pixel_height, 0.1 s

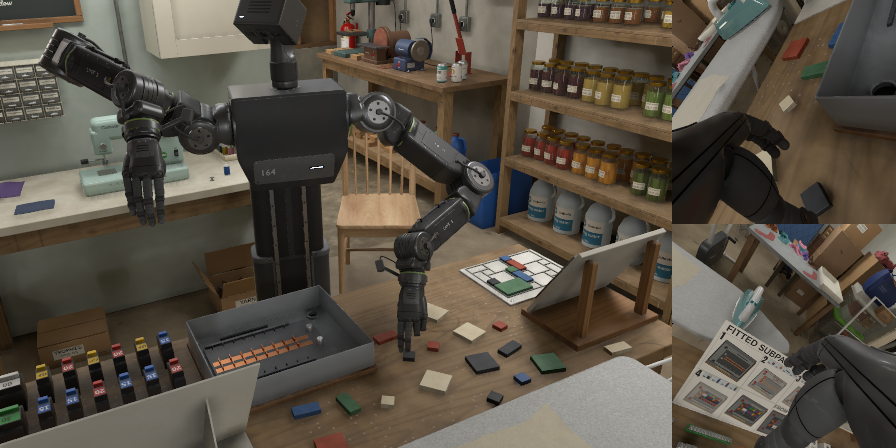R -313 377 942, 0 100 0, 22 0 -98, 81, tips 13 -10 103, 18 89 104, 3 90 105, -11 90 102, -24 88 86. L 130 774 1114, 1 100 3, 16 -3 99, 62, tips 13 -2 105, 20 -77 106, 5 -77 105, -8 -34 55, -18 -32 50. Base. Camera 837, -1 41 91, 100 3 0

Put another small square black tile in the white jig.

R161205461500500500500 L406336062500500500501t500500500i500500500m500500500r500500500l500500500 B500501500
